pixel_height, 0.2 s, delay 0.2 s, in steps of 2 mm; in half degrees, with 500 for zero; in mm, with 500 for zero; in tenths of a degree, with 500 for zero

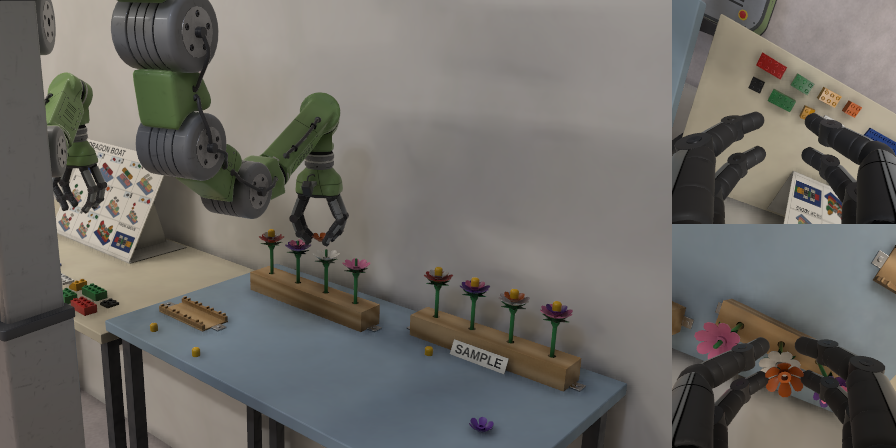R -30 491 1535, 0 100 0, -97 0 25, 22, tips 18 -20 146, 18 18 145, -18 24 147, -18 -24 147. L -583 477 1718, 0 100 0, -96 0 28, 36, tips 18 26 147, 18 -26 147, -18 -25 147, -18 26 147. Base. Camera 1453, 0 29 96, 100 -1 0

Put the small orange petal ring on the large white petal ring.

R323235479501496499501t500500500i500500501m500494499r500506499 L079203488500500500500t500500501i500500500m500500500r500500500 B500500500
